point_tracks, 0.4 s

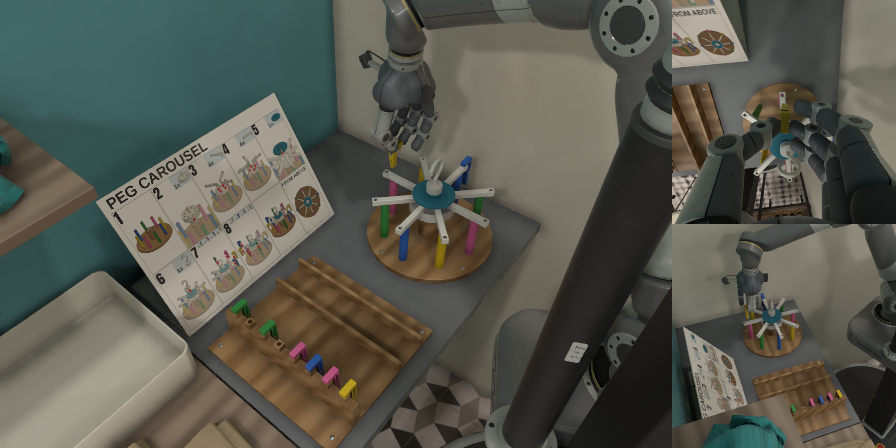R 122 -168 1052, 2 63 78, 75 -53 41, 8, tips 0 -16 177, 30 20 178, 0 16 177, -30 20 178. Base. Camera 847, -4 -70 -71
0: (401.6, 87.4, 0.959)
1: (392.0, 141.0, 1.046)
2: (402.1, 134.4, 1.058)
3: (0.000, -0.016, 0.177)
4: (0.030, 0.020, 0.178)
5: (0.000, 0.016, 0.177)
6: (-0.030, 0.020, 0.178)
base: (0.000, 0.000, 0.000)

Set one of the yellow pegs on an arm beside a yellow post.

0: (428.9, 76.4, 1.005)
1: (417.7, 125.2, 1.099)
2: (427.1, 123.7, 1.101)
3: (0.000, -0.013, 0.176)
4: (0.030, 0.021, 0.178)
5: (0.000, 0.011, 0.175)
6: (-0.030, 0.021, 0.178)
base: (0.000, 0.000, 0.001)
